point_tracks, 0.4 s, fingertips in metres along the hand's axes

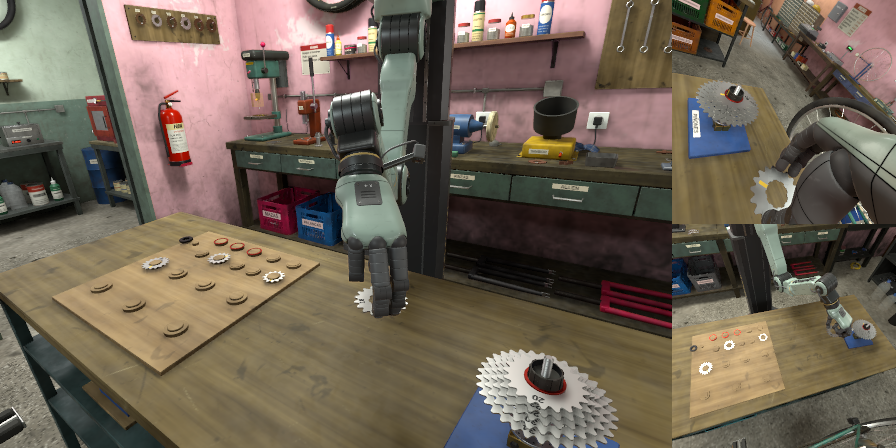R 65 95 521, 4 93 36, 6 36 -93, 52, tips 19 21 149, 31 90 150, 8 95 150, -13 51 68. Base. Camera 450, -5 -93 -37
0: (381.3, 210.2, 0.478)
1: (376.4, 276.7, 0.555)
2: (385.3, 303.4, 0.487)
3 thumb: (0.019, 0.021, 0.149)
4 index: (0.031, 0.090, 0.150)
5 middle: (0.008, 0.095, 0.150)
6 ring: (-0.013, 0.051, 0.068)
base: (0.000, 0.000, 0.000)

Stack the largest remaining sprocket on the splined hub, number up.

0: (464.0, 211.4, 0.409)
1: (440.2, 292.2, 0.475)
2: (474.7, 314.5, 0.427)
3 thumb: (0.020, 0.032, 0.147)
4 index: (0.030, 0.084, 0.149)
5 middle: (0.008, 0.090, 0.149)
6 ring: (-0.013, 0.051, 0.067)
